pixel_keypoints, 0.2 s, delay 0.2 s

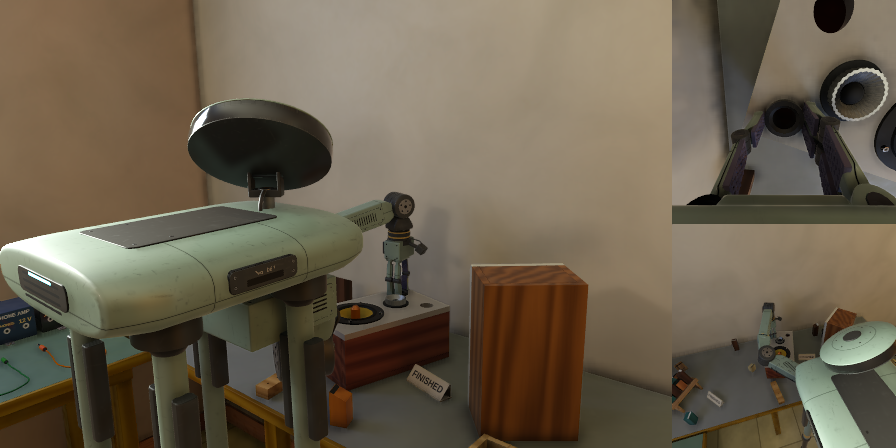R 186 185 1648, 4 98 22, -59 20 -78, 48. Base. Camera 701, -3 -98 -21

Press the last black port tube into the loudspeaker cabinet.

R562532500569586502555597497 B500500500
